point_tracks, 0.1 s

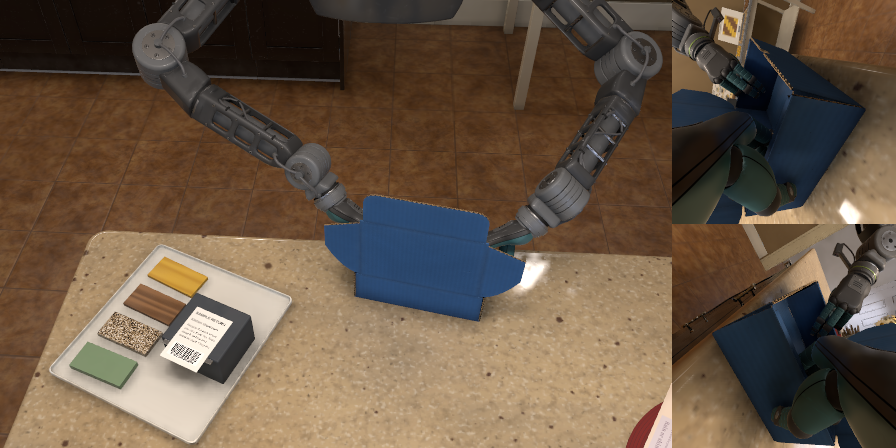R 49 79 1438, -2 95 30, 99 6 -9, 4, tips 16 41 123, 24 62 124, 7 59 124, -10 43 56. L 283 118 1386, -13 98 17, 97 16 -20, 15, tips 16 -41 123, 23 -73 124, 6 -70 124, -10 -43 56. Base. Camera 1150, -2 -68 -74
0: (361.9, 204.4, 1.401)
1: (353.7, 262.8, 1.439)
2: (365.9, 263.6, 1.437)
3: (0.016, 0.041, 0.123)
4: (0.024, 0.062, 0.124)
5: (0.007, 0.059, 0.124)
6: (-0.010, 0.043, 0.056)
10: (495.5, 223.2, 1.365)
11: (494.4, 287.0, 1.382)
12: (475.7, 283.6, 1.389)
13: (0.016, -0.041, 0.123)
14: (0.023, -0.073, 0.124)
15: (0.006, -0.070, 0.124)
16: (-0.010, -0.043, 0.056)
base: (0.000, 0.000, 0.000)

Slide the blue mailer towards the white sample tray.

0: (361.3, 205.9, 1.405)
1: (353.8, 264.1, 1.443)
2: (364.0, 264.8, 1.441)
3: (0.015, 0.060, 0.116)
4: (0.023, 0.053, 0.121)
5: (0.006, 0.046, 0.117)
10: (503.8, 226.1, 1.363)
11: (490.9, 288.1, 1.384)
12: (480.5, 285.0, 1.388)
13: (0.020, -0.073, 0.104)
14: (0.022, -0.058, 0.120)
15: (0.006, -0.051, 0.117)
